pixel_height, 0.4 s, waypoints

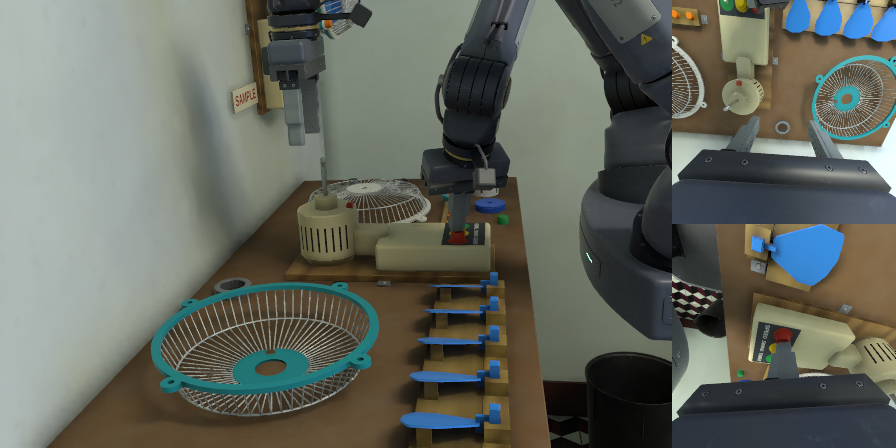R 154 323 950, -6 92 39, -99 0 -15, 0. L -55 165 913, 0 100 0, -22 0 -98, 70. Base. Camera 407, -2 31 95, 100 8 0

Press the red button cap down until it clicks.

R446207099493500499534 L287157204500500500500 B500501500
